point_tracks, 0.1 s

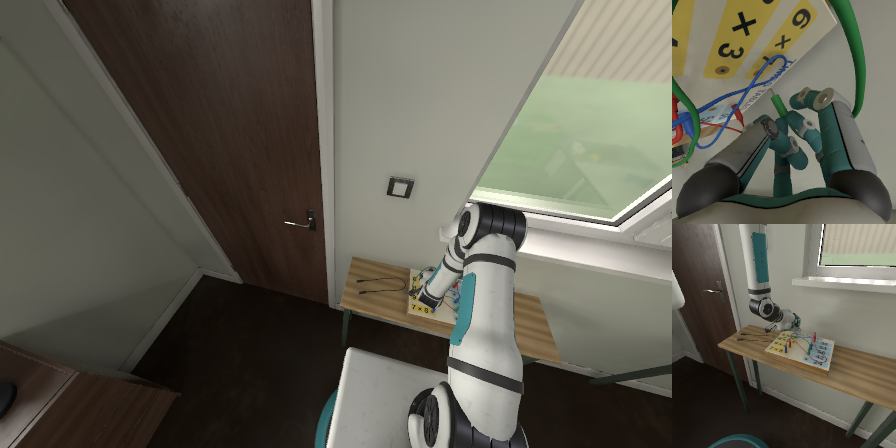R 449 234 1013, 46 -8 89, 32 -92 -24, 15, tips 0 28 100, 24 -8 146, 8 5 144, -9 6 144, -23 -8 146. Base. Camera 1016, 0 -67 -74
0: (432.4, 283.0, 0.906)
1: (432.6, 278.1, 1.017)
2: (435.9, 271.3, 1.008)
3: (0.000, 0.028, 0.100)
4: (0.024, -0.008, 0.146)
5: (0.008, 0.005, 0.144)
6: (-0.009, 0.006, 0.144)
7: (-0.023, -0.008, 0.146)
base: (0.000, 0.000, 0.000)

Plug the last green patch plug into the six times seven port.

0: (432.5, 284.4, 0.908)
1: (433.2, 277.7, 1.017)
2: (435.2, 273.9, 1.012)
3: (0.000, 0.027, 0.099)
5: (0.001, 0.003, 0.141)
6: (-0.001, 0.005, 0.142)
